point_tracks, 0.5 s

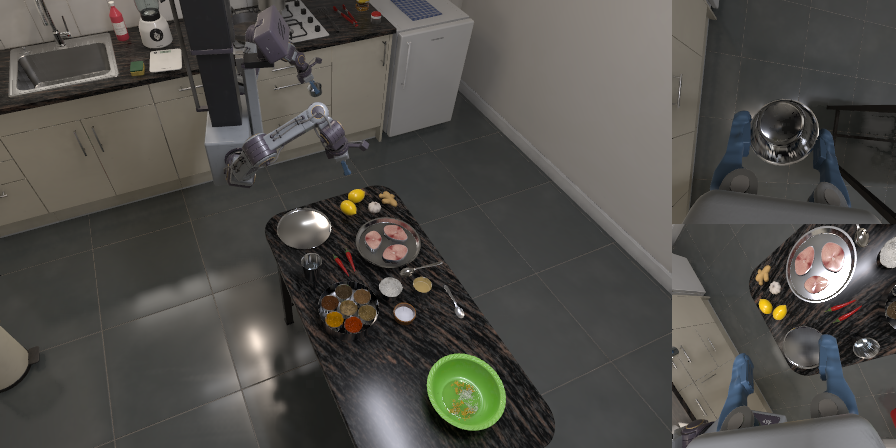R 30 -212 1596, 23 37 90, 15 90 -41, 72. L -104 -664 2280, 42 49 76, 29 72 -63, 68. Base. Camera 2305, 1 -66 -76
0: (335.7, 141.6, 1.489)
1: (341.8, 149.1, 1.615)
2: (346.1, 172.0, 1.577)
10: (301.8, 67.4, 2.189)
11: (315.9, 90.9, 2.253)
12: (311.1, 81.1, 2.308)
base: (0.000, 0.000, 0.000)

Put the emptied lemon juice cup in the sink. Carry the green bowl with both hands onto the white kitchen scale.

0: (335.9, 141.6, 1.488)
1: (342.1, 149.0, 1.615)
2: (346.4, 171.9, 1.577)
10: (302.0, 67.4, 2.189)
11: (315.9, 90.3, 2.255)
12: (311.6, 81.5, 2.305)
base: (-0.007, 0.013, 0.034)
